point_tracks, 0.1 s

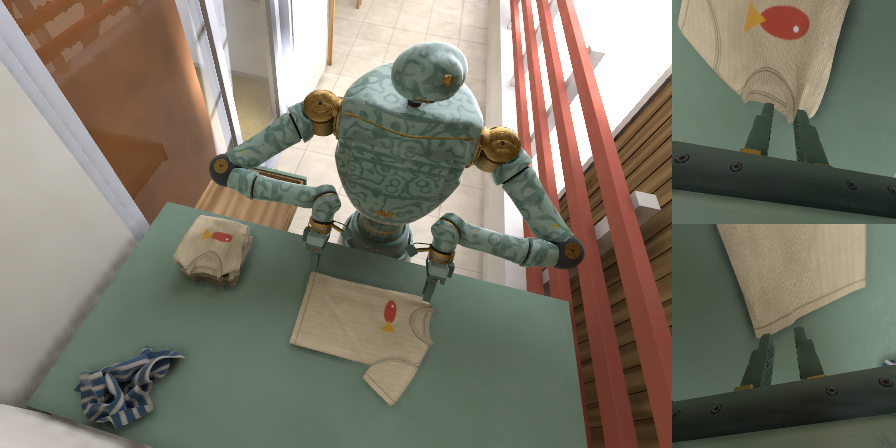R -65 123 1064, -17 90 41, -20 37 -91, 24. L 263 202 1029, -17 89 42, 20 -38 90, 24. Base. Camera 1811, 5 -57 -82
0: (319.3, 228.2, 1.016)
1: (315.3, 260.5, 1.084)
2: (311.5, 267.6, 1.044)
10: (438.2, 257.5, 0.978)
11: (425.8, 288.6, 1.049)
12: (426.2, 297.2, 1.009)
base: (0.000, 0.000, 0.000)

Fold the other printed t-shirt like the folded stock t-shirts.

0: (319.4, 227.8, 1.015)
1: (315.2, 260.1, 1.084)
2: (311.5, 267.2, 1.044)
10: (438.2, 257.4, 0.977)
11: (425.9, 288.5, 1.047)
12: (426.3, 297.2, 1.007)
